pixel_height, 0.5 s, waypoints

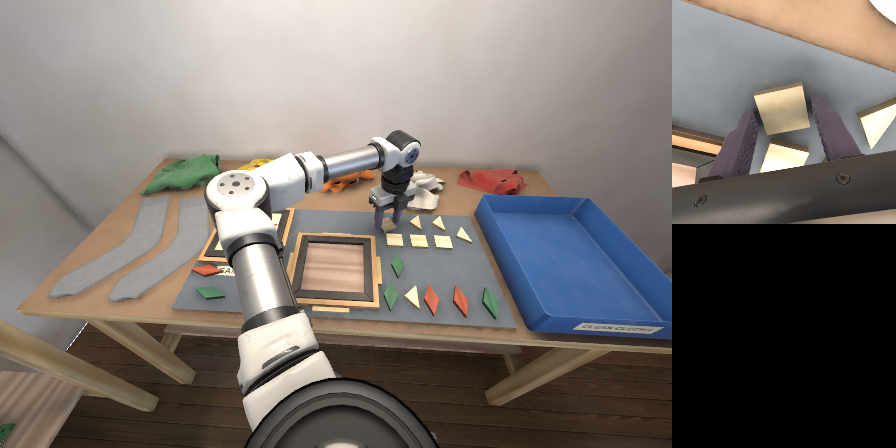R 144 512 524, 0 100 0, 89 0 45, 50. Base. Camera 546, 0 71 71, 100 0 0

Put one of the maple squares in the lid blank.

R386221032500500500488 B500500500
